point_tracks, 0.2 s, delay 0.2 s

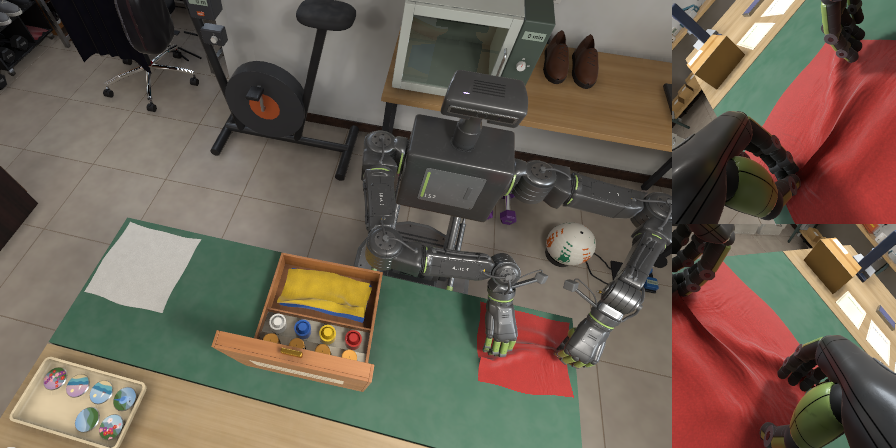R 430 304 1086, -2 55 84, 10 83 -54, 50, tips 15 14 124, 21 79 125, 4 79 125, -13 80 122, -27 82 109. L 600 345 1075, -4 55 83, 56 -68 47, 0, tips 18 -38 122, 22 -50 125, 7 -46 125, -13 -47 121, -28 -49 109. Base. Camera 1864, 1 -54 -84
0: (511.1, 320.0, 0.985)
1: (490.0, 322.8, 1.105)
2: (498.2, 348.5, 1.067)
3: (0.015, 0.014, 0.124)
4: (0.021, 0.079, 0.125)
5: (0.004, 0.079, 0.125)
6: (-0.013, 0.080, 0.122)
7: (-0.027, 0.082, 0.109)
10: (584.1, 337.9, 0.975)
11: (560.4, 348.9, 1.080)
12: (558.2, 355.1, 1.070)
13: (0.018, -0.038, 0.122)
14: (0.022, -0.050, 0.125)
15: (0.007, -0.046, 0.125)
16: (-0.013, -0.047, 0.121)
17: (-0.028, -0.049, 0.109)
base: (0.000, 0.000, 0.000)

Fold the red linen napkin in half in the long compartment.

0: (511.8, 320.3, 0.984)
1: (490.3, 322.7, 1.104)
2: (498.7, 348.5, 1.066)
5: (0.004, 0.080, 0.125)
10: (586.2, 336.8, 0.968)
11: (562.1, 348.0, 1.072)
12: (559.9, 354.3, 1.063)
13: (0.018, -0.061, 0.111)
14: (0.019, -0.036, 0.117)
15: (0.005, -0.038, 0.120)
16: (-0.013, -0.046, 0.121)
